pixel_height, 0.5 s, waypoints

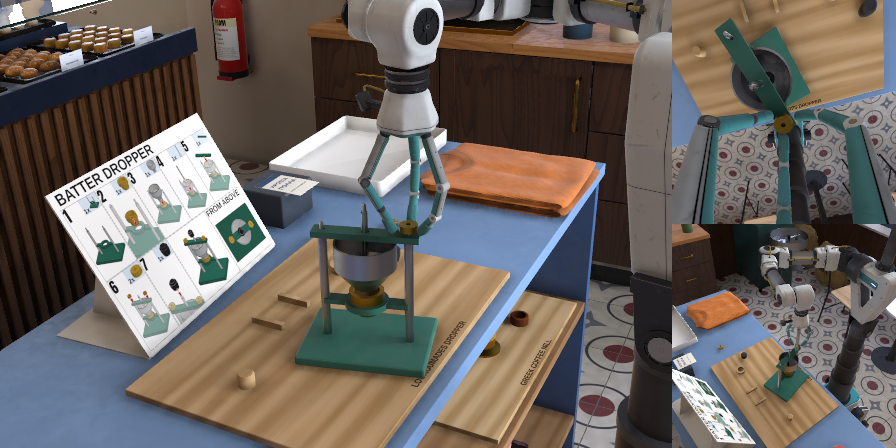R 81 535 1105, 0 100 0, 97 0 26, 35, tips 0 -24 199, 21 12 199, -21 12 199. Base. Camera 765, -2 43 90, 100 5 0

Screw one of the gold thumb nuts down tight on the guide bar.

R408222230500362500499t500500500i500500500m501500500 B500500500
